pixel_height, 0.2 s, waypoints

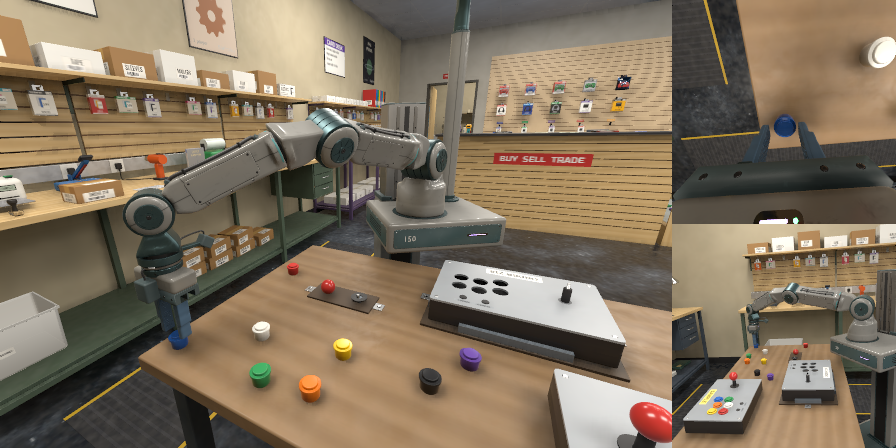R -308 350 475, 0 100 -1, 88 -1 -48, 40. Base. Camera 391, -1 31 95, 100 2 0

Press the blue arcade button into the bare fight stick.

R176328036500500500500 B500500500
